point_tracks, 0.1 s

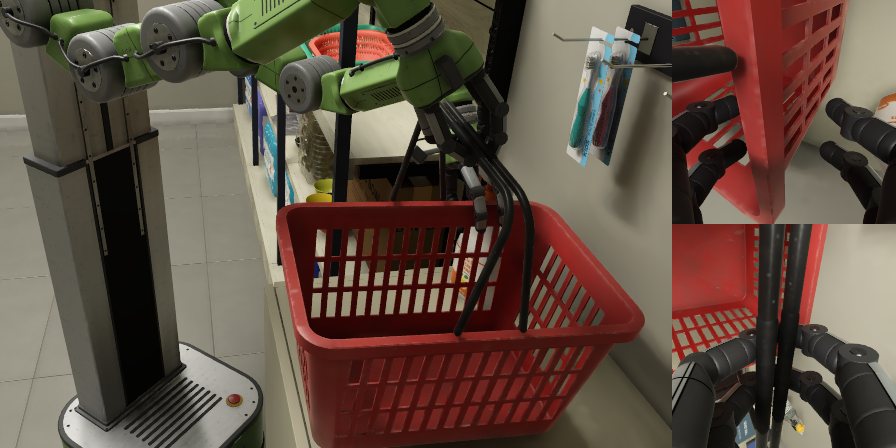R 172 -91 756, 53 71 45, 82 -57 -6, 0, tips 18 -7 146, 18 2 146, -18 1 145, -18 -7 147. L 226 -4 989, 22 97 2, -16 1 99, 59, tips 18 37 147, 18 -38 147, -18 -37 147, -18 37 147. Camera 1604, 5 -86 -52
0: (433.6, 62.6, 0.702)
1: (473.5, 151.2, 0.757)
2: (487.5, 141.5, 0.755)
3: (0.018, -0.007, 0.146)
4: (0.018, 0.002, 0.146)
5: (-0.018, 0.001, 0.145)
6: (-0.018, -0.007, 0.147)
10: (463.4, 144.8, 0.986)
11: (471.0, 220.8, 1.028)
12: (490.6, 219.9, 0.950)
13: (0.018, 0.037, 0.147)
14: (0.018, -0.038, 0.147)
15: (-0.018, -0.037, 0.147)
16: (-0.018, 0.037, 0.147)

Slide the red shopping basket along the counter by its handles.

0: (433.1, 59.4, 0.700)
1: (472.8, 148.6, 0.756)
2: (486.9, 138.8, 0.754)
3: (0.018, 0.026, 0.122)
4: (0.018, -0.042, 0.106)
5: (-0.018, -0.041, 0.107)
6: (-0.018, 0.039, 0.108)
10: (462.6, 126.2, 0.978)
11: (470.1, 203.6, 1.019)
12: (490.0, 201.3, 0.941)
16: (-0.018, 0.038, 0.147)
